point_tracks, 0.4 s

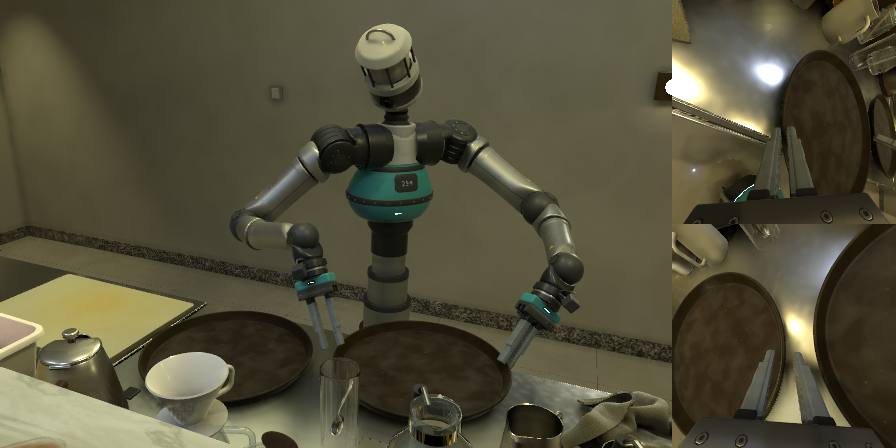R -9 245 1138, 27 95 -17, -88 31 35, 26. L 348 276 1111, -58 80 -14, -76 -60 -25, 8. Camera 629, 1 -95 -31
0: (315.5, 284.7, 1.159)
1: (340.4, 337.8, 1.131)
2: (321.1, 343.0, 1.146)
10: (537.4, 310.3, 1.128)
11: (501.3, 355.1, 1.107)
12: (510.7, 362.5, 1.114)

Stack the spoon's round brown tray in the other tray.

0: (319.4, 293.0, 1.164)
1: (344.3, 346.0, 1.136)
2: (325.0, 351.1, 1.151)
10: (537.5, 310.0, 1.128)
11: (502.7, 355.7, 1.108)
12: (509.6, 361.2, 1.113)
